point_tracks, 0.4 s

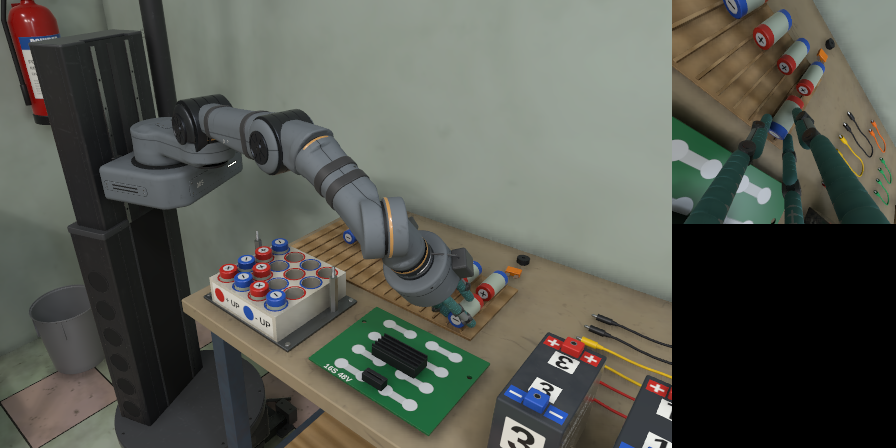R 213 145 869, 52 47 71, 49 -85 21, 38. Base. Camera 563, 0 -89 -46
0: (432.9, 280.3, 0.784)
1: (451.9, 322.9, 0.863)
2: (466.9, 293.0, 0.875)
base: (0.000, 0.000, 0.000)

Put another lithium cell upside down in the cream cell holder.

0: (432.7, 265.1, 0.774)
1: (451.2, 307.9, 0.855)
2: (464.4, 283.7, 0.865)
